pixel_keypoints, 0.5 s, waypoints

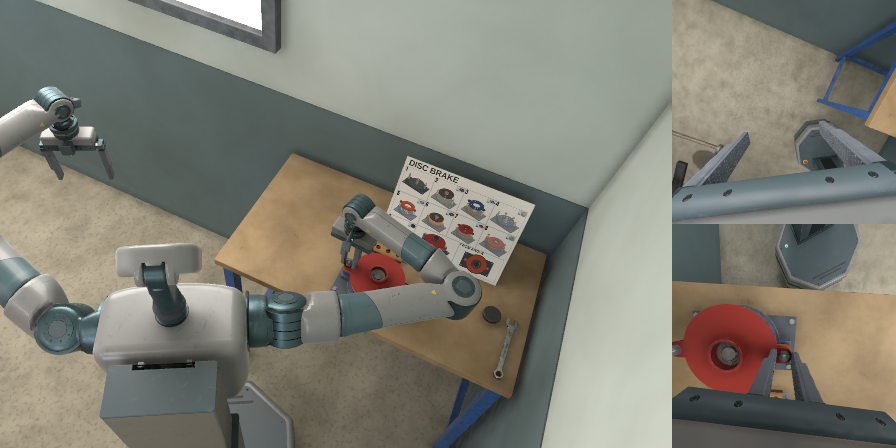R 41 116 1599, -8 59 80, -87 -44 24, 27. L -725 -144 1497, -8 60 80, 99 -2 12, 128. Base. Camera 1442, 8 -59 -80

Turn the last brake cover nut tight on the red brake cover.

R516521500518553505507555495 L237380500 B500500500
